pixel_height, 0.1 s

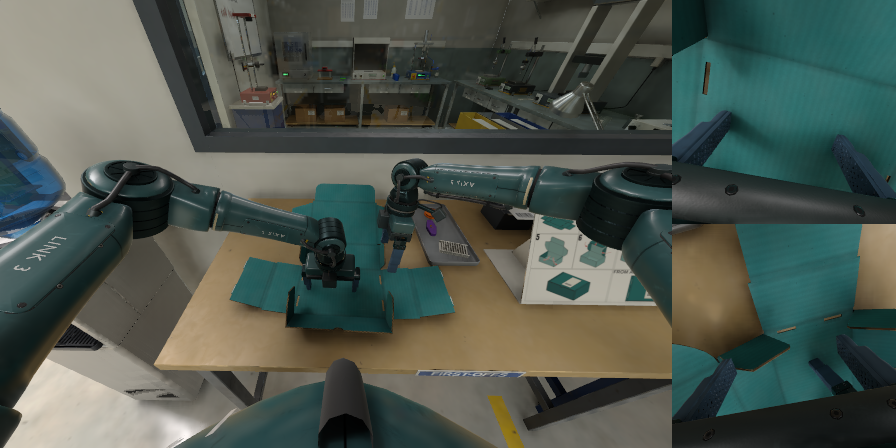R 136 428 400, -10 98 -15, -4 -15 -99, 109. L -12 509 353, 1 99 14, 100 0 -5, 110. Base. Head 2 40. Camera 525, 0 64 77, 100 0 0

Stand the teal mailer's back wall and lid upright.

R387252093498500500499 L330288002500500501501 B500500500 E500500
